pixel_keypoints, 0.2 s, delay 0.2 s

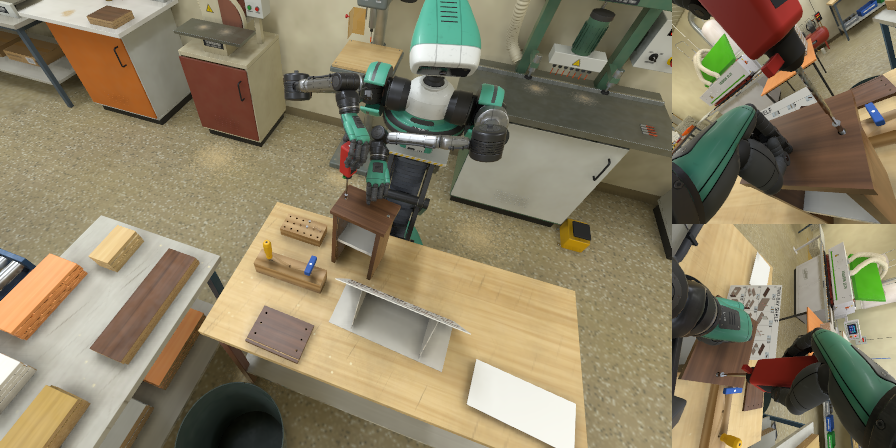R 42 -194 1037, -33 76 56, 66 61 -43, 35, tips 12 22 124, 17 72 125, 2 73 126, -15 66 122, -27 66 109. L 113 -79 1159, -7 83 56, 7 -56 83, 0, tips 21 -44 80, 17 -50 125, 6 -44 75, -10 -40 66, -22 -39 60. Base. Camera 1209, 3 -60 -80

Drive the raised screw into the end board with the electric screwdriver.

R528352503509400500517410506t514552472i503467488m501480493r502498499l500500500 L536426509532470511531475511t501499500i498488502m500500500r500500500l500500500 B500500500
